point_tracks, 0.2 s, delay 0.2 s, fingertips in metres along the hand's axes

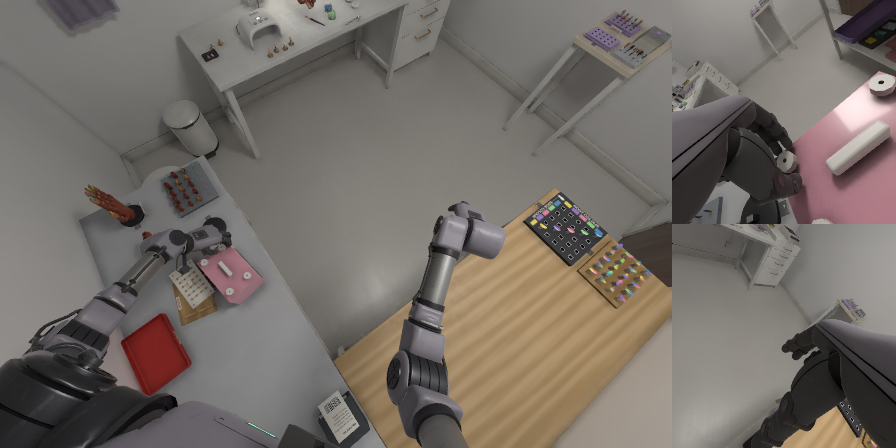R 337 7 788, 0 36 93, 38 -86 34, 96, tips 15 -12 123, 26 105 124, 5 106 125, -16 106 122, -40 102 103. L -410 85 953, -1 36 93, -77 59 -24, 32, tips 15 -23 124, 23 -70 125, 5 -70 125, -11 -40 66, -27 -37 59. Base. Camera 1052, 0 -36 -93
0: (467.8, 208.8, 0.676)
1: (444.2, 243.0, 0.769)
2: (453.5, 208.9, 0.807)
3 thumb: (0.015, -0.012, 0.123)
4 index: (0.026, 0.105, 0.124)
5 middle: (0.005, 0.106, 0.125)
6 ring: (-0.016, 0.106, 0.122)
7 little: (-0.040, 0.102, 0.103)
10: (205.2, 236.2, 0.841)
11: (213.8, 251.2, 0.947)
12: (226.5, 242.3, 0.959)
13 thumb: (0.015, -0.023, 0.124)
14 index: (0.023, -0.070, 0.125)
15 middle: (0.005, -0.070, 0.125)
16 ring: (-0.011, -0.040, 0.066)
17 little: (-0.027, -0.037, 0.059)
base: (0.000, 0.000, 0.000)

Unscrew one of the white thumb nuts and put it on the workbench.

0: (467.9, 208.6, 0.676)
1: (444.3, 242.8, 0.768)
2: (453.6, 208.8, 0.807)
10: (204.9, 235.7, 0.841)
11: (212.9, 245.5, 0.953)
12: (227.2, 247.3, 0.951)
17 little: (-0.027, -0.037, 0.060)
